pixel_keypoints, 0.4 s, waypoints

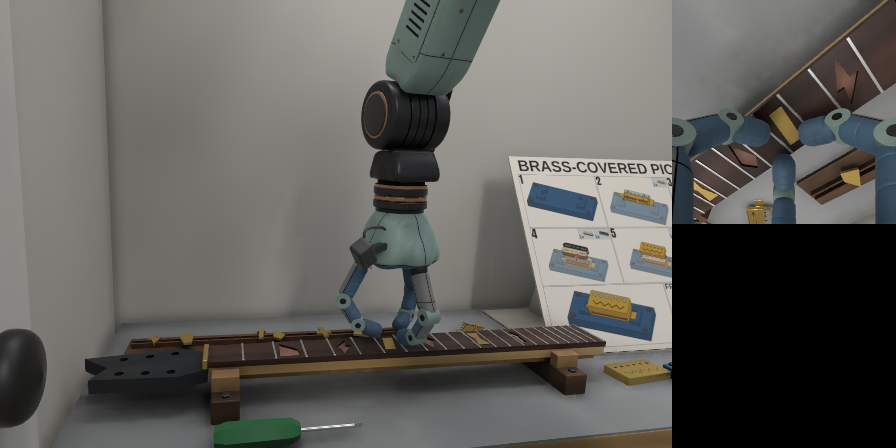R 66 131 584, -3 99 16, -51 -15 85, 24, tips 0 -20 132, 18 10 132, -17 10 132. Base. Camera 1157, 3 -99 -16

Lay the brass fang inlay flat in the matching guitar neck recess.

R547474580550622578534607578t500501500i500500500m501500500
